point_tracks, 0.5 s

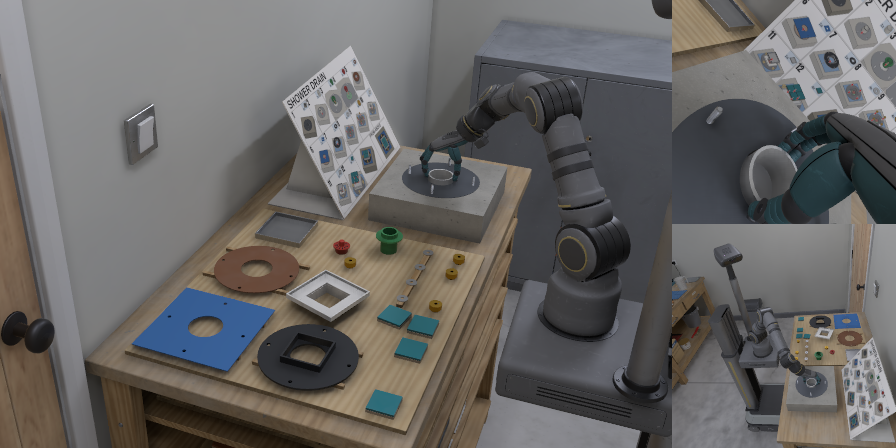R 243 -115 1924, -2 87 50, -93 -20 31, 52, tips 13 7 105, 18 71 105, 3 71 105. Base. Camera 947, 2 -86 -50
0: (444.3, 125.0, 1.864)
1: (455.1, 175.8, 1.913)
2: (425.0, 170.3, 1.935)
3: (0.013, 0.007, 0.105)
4: (0.018, 0.071, 0.105)
5: (0.003, 0.071, 0.105)
base: (0.000, 0.000, 0.000)

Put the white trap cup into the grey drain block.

0: (444.3, 125.0, 1.864)
1: (456.6, 176.1, 1.912)
2: (423.6, 170.0, 1.936)
3: (0.013, 0.004, 0.105)
4: (0.018, 0.074, 0.105)
5: (0.003, 0.075, 0.105)
